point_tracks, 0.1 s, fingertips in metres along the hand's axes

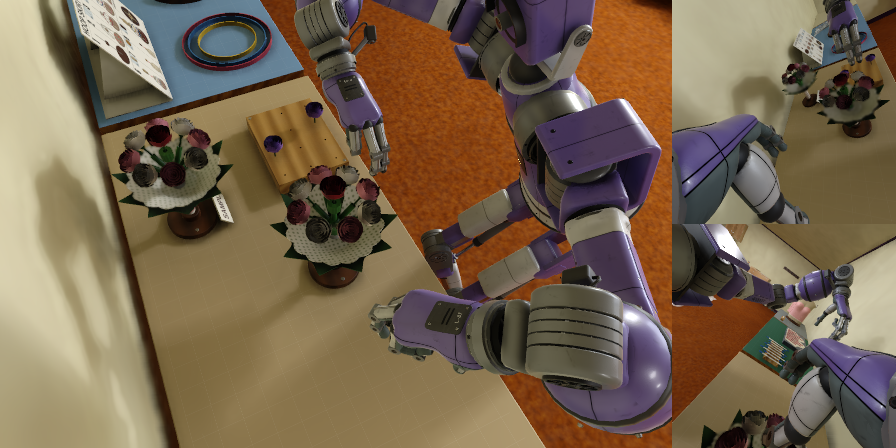R 53 -118 832, 11 75 65, 37 58 -73, 66, tips 15 6 125, 23 87 125, 6 87 126, -10 40 66. L 103 143 581, 0 56 83, 86 43 -29, 80, tips 15 1 124, 24 -94 125, 6 -94 125, -10 -40 66. Base. Camera 984, 0 -56 -83
0: (360.7, 88.5, 0.754)
1: (356.1, 142.3, 0.864)
2: (377.5, 166.4, 0.801)
3 thumb: (0.015, 0.006, 0.125)
4 index: (0.023, 0.087, 0.125)
5 middle: (0.006, 0.087, 0.126)
6 ring: (-0.010, 0.040, 0.066)
10: (440.5, 299.3, 0.482)
11: (461.2, 364.7, 0.567)
12: (384.8, 322.8, 0.596)
13 thumb: (0.015, 0.001, 0.124)
14 index: (0.024, -0.094, 0.125)
15 middle: (0.006, -0.094, 0.125)
16 ring: (-0.010, -0.040, 0.066)
base: (0.000, 0.000, 0.000)

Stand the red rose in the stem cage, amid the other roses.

0: (388.1, 85.0, 0.757)
1: (380.3, 139.1, 0.867)
2: (403.6, 162.8, 0.804)
10: (440.4, 299.2, 0.483)
11: (461.1, 364.5, 0.567)
12: (384.8, 322.7, 0.596)
14 index: (0.023, -0.094, 0.126)
